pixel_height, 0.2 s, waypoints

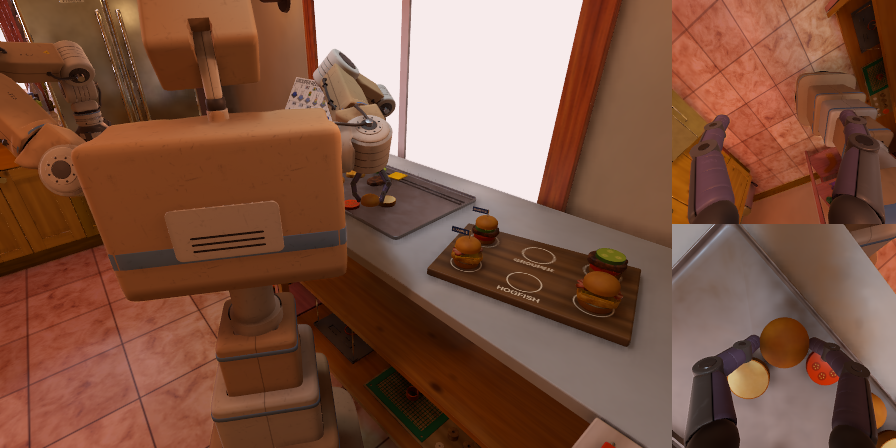R 82 519 1092, -5 94 -33, -99 -1 14, 54, tips 0 -35 146, 0 36 146. L -633 363 968, 0 100 0, 99 0 13, 126, tips 0 75 146, 0 -74 147. Base. Camera 572, -3 49 87, 100 5 0

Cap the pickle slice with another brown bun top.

R377189087500492500485t500504499i500494499 L110177209500500500500 B500500500
